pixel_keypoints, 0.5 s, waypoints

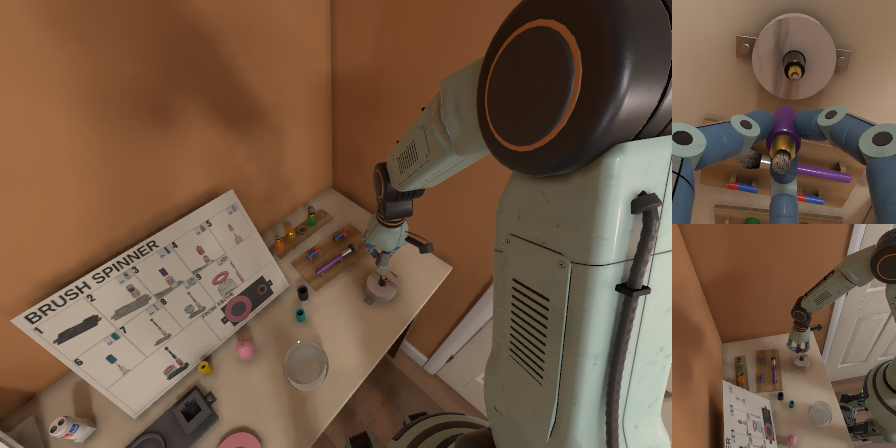R 110 80 718, 0 62 78, -91 32 -25, 15, tips 0 -15 146, 13 8 146, -13 8 146. Base. Camera 728, 0 -64 -77

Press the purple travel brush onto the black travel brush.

R556515496553558492546562497t500511495i488493494m513492493 B500500500
